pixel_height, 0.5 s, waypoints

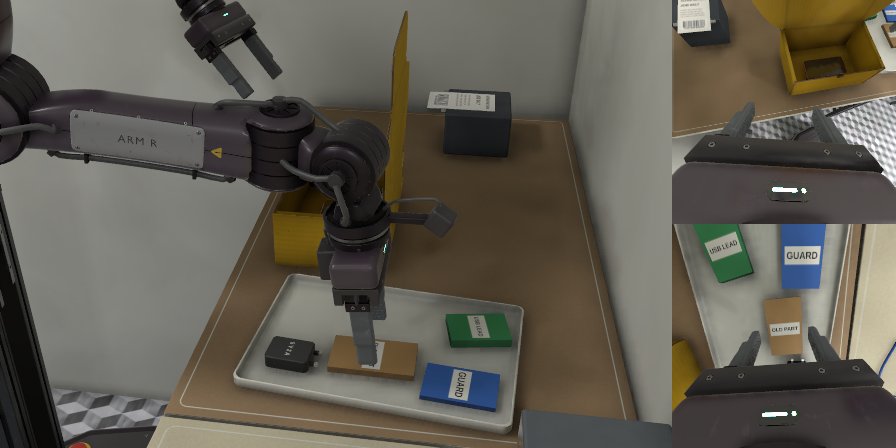R 36 549 696, 12 99 -2, -17 0 -98, 69. L -123 435 1182, 61 74 -28, -41 0 -91, 83. Base. Camera 593, 0 51 86, 100 1 0

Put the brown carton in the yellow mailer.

R370346021500499499500 L258078158 B500500500
